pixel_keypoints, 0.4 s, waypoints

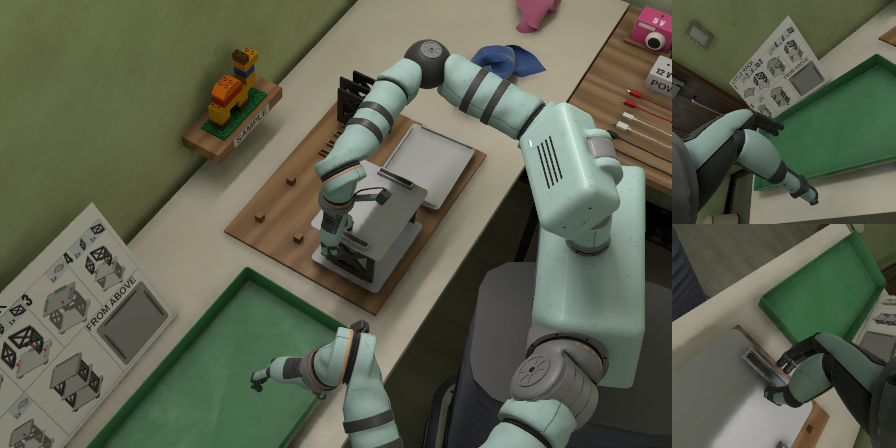R 15 26 1602, 24 15 96, -48 88 -2, 30, tips 12 18 104, 17 61 106, 3 61 105. L -72 261 1325, -1 58 82, 98 18 -12, 81, tips 13 10 103, 18 -89 104, 3 -90 105. Base. Camera 1478, 1 -58 -82

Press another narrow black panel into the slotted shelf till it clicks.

R489503488510502489499532489t500500500i500500500m500500500 L451693500 B500500500
